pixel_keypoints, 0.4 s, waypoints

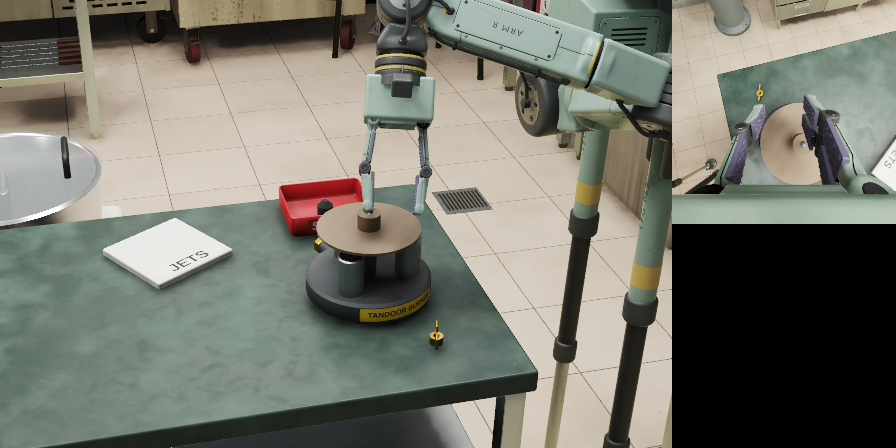R 70 -31 1363, -5 100 -7, -100 -5 2, 48. Base. Camera 803, 0 -87 -49

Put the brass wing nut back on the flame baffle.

R601414440624557480568559474 B500500500
